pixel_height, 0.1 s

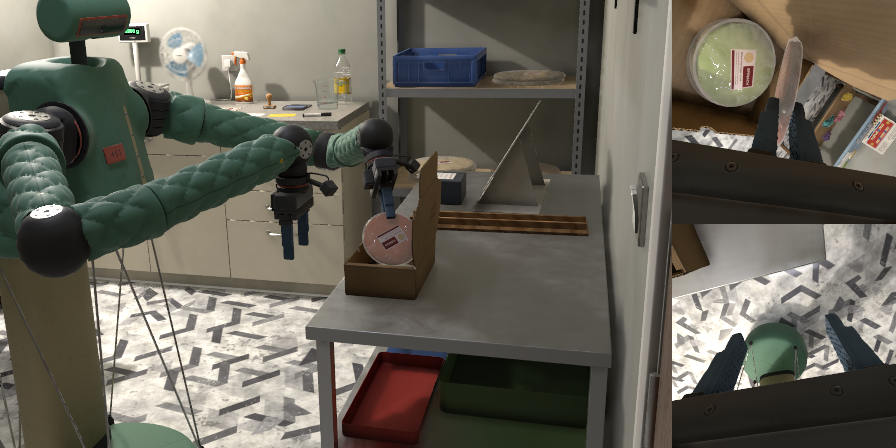R -100 524 1571, 0 100 0, -29 0 -96, 80. L 102 514 1737, 11 74 -66, 12 -67 -73, 12. Base. Camera 666, -1 29 96, 100 4 0

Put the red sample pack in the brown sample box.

R295245142500500500500 L389223132500500500488 B500500500
